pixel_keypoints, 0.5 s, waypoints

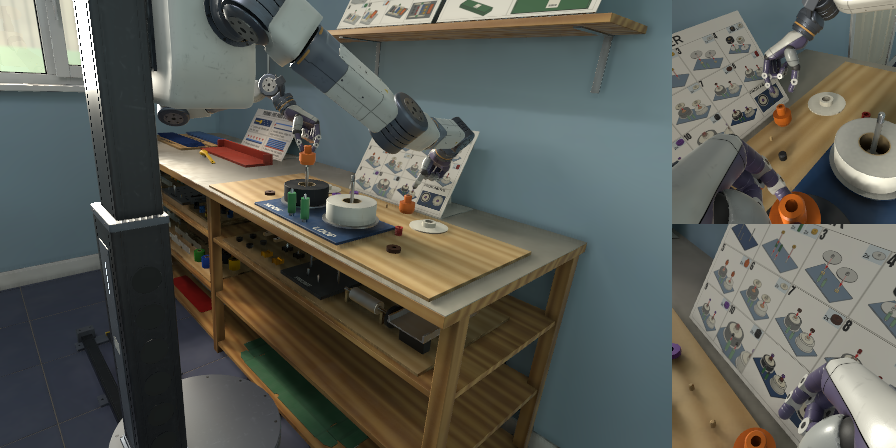R 251 -127 1298, -47 77 42, 32 -30 90, 21, tips 15 22 124, 15 72 125, 6 44 74, -10 40 66, -22 39 60. L -86 -233 1282, 3 99 -12, -98 0 -19, 8, tips 15 -31 124, 15 -63 125, 6 -44 63, -10 -42 56, -22 -42 51. Base. Camera 1208, 5 -94 -33

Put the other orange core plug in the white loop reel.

R600393505578446503580440509t500500500i500500500m499500500r500500500l500500500 L470331501467387501473387500t502481494i503519493m500500500r500500500l500500500
